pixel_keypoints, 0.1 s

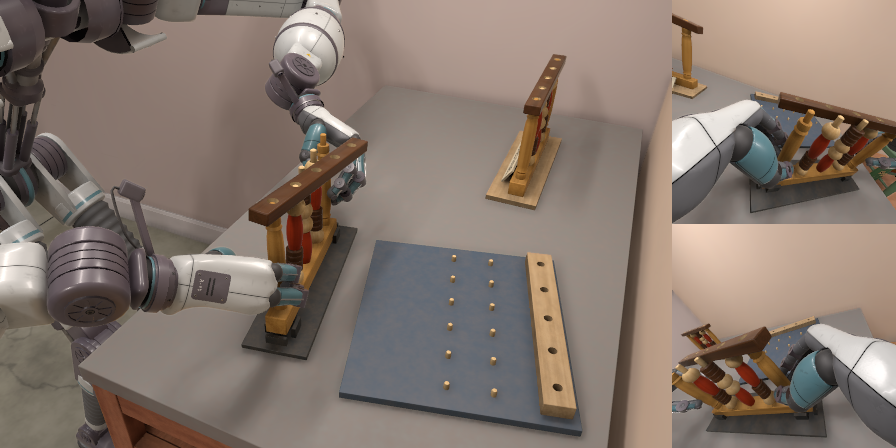R -82 68 795, 31 3 95, 93 21 -31, 17, tips 21 39 153, 29 76 155, 6 76 154. L -19 -58 1003, -20 92 -32, -97 -14 20, 16, tips 21 -40 153, 33 -76 154, 9 -77 154. Base. Camera 627, 0 -82 -57

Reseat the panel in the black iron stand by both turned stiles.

R397577502432568498446573504t502517495i500487496m500494498 L502356501482445499494447502t504483495i499510497m500508497 B500500500
